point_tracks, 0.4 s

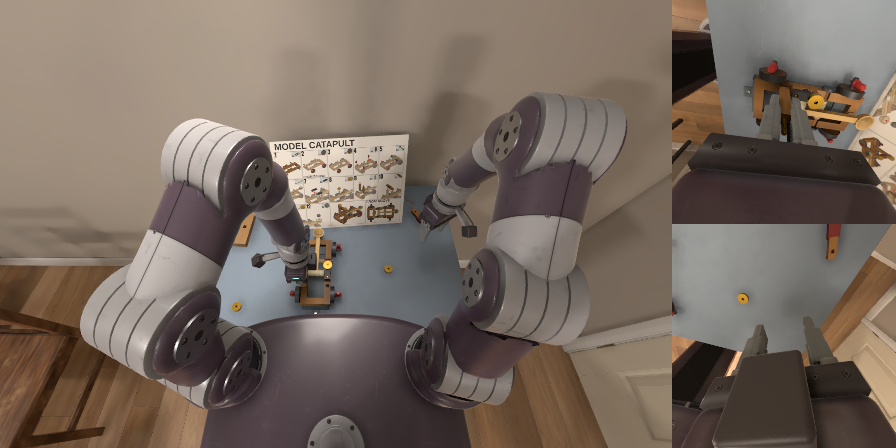R 260 19 742, -1 54 84, 85 -44 29, 53. L -94 143 736, -1 54 84, 1 -84 54, 15. Base. Head 0 57. Camera 808, 0 -54 -84
0: (444.4, 203.8, 0.642)
1: (419.2, 236.0, 0.732)
2: (439.1, 224.2, 0.753)
10: (295.7, 256.1, 0.635)
11: (301.1, 269.4, 0.746)
12: (300.1, 281.6, 0.727)
base: (0.000, 0.000, 0.000)
head: (0.000, 1.001)

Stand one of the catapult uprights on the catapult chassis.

10: (296.0, 257.7, 0.642)
11: (301.2, 273.0, 0.749)
12: (300.6, 280.1, 0.738)
